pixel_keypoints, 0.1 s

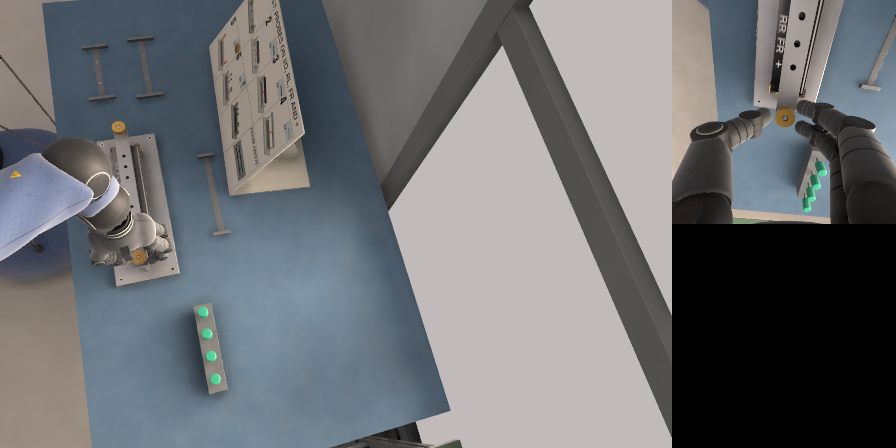R -394 61 1033, -16 35 92, 93 -27 26, 30, tips 0 -27 176, 15 25 177, -15 26 178. Base. Camera 2002, 16 -34 -93

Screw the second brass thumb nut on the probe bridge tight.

R288516499289559496313532503t500500500i500501500m500500500 B500500500
